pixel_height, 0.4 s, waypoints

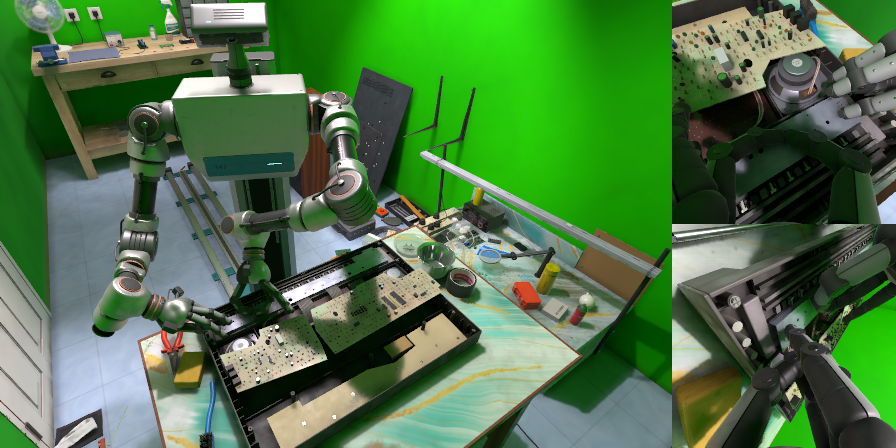R -308 817 614, 78 62 8, 58 -76 28, 0, tips 0 26 136, 23 9 156, 0 34 156, -23 9 155. L -221 824 667, 4 67 -74, -100 7 1, 1, tips 0 12 128, 23 -99 131, 0 -7 131, -23 -101 131. Base. Camera 882, 0 61 79, 100 0 0

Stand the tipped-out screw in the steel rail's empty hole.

R216329061499500501500t500505495i500490497m500488499r500500500 L252314058500500500502t500501500i500500499m500499500r500500501 B500500500
